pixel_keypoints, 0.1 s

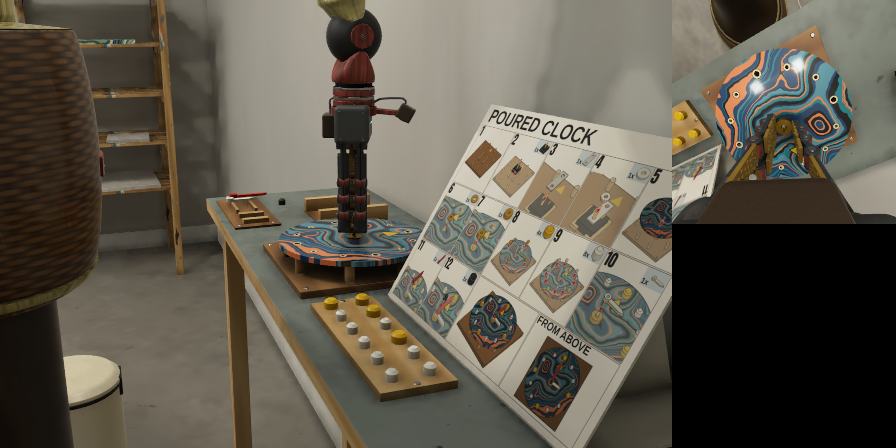R 28 -11 1115, 0 96 27, 10 -27 96, 25. Base. Camera 369, -1 -96 -27

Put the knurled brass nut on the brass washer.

R517381501516497506517489497 B500500500
